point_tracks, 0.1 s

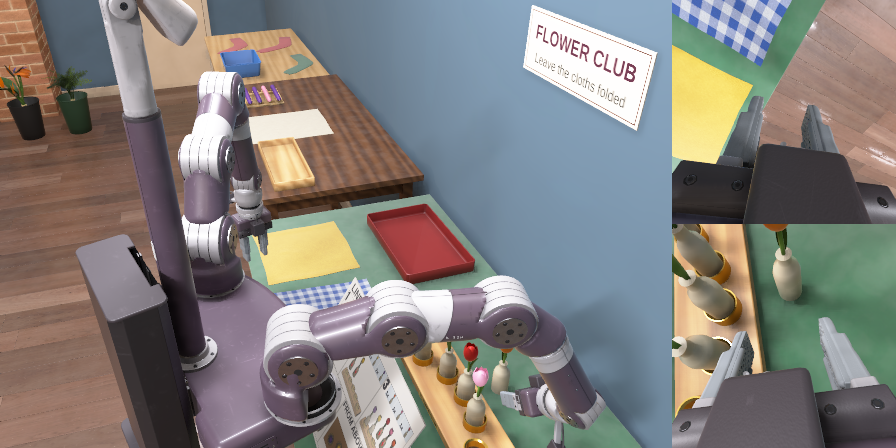R 390 358 1240, -14 20 97, 97 -14 17, 66. L -217 76 1589, 2 85 53, -83 31 -46, 40. Base. Camera 1074, -3 -85 -53
0: (549.9, 399.1, 1.124)
1: (502.5, 398.1, 1.233)
2: (540.3, 390.4, 1.248)
10: (249.6, 213.1, 1.525)
11: (244.1, 255.1, 1.576)
12: (264.1, 247.7, 1.603)
base: (0.000, 0.000, 0.000)

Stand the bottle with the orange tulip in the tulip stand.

0: (542.7, 386.0, 1.164)
1: (497.9, 386.0, 1.274)
2: (534.6, 378.6, 1.288)
10: (249.4, 213.2, 1.525)
11: (243.9, 255.2, 1.576)
12: (263.8, 247.7, 1.603)
